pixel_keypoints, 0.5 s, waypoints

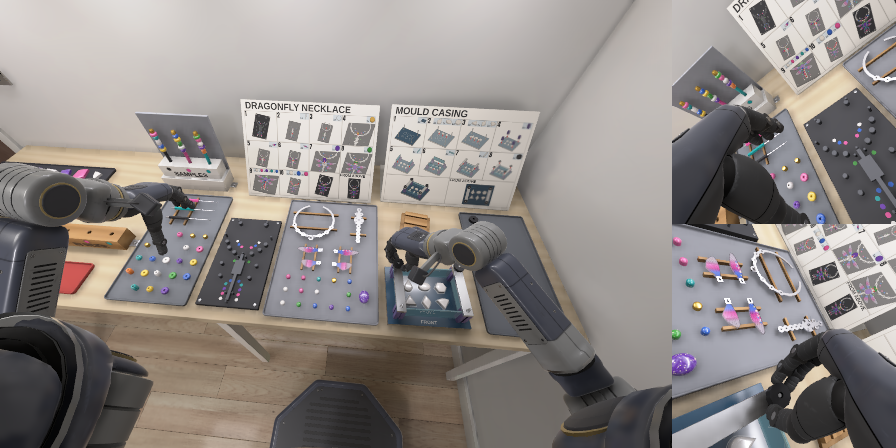R 158 96 655, 0 61 79, -59 -64 49, 19, tips 14 31 124, 23 64 125, 6 64 125, -10 42 56, -22 42 51. L -333 2 544, 0 61 79, -9 79 -61, 96, tips 15 12 123, 21 -106 124, 4 -106 125, -13 -107 122, -28 -104 102. Base. Camera 664, 0 -61 -79

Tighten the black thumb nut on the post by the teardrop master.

R572514502560560506562550497t503514496i499494498m500495497r499502499l500500500 L307437501 B500500500
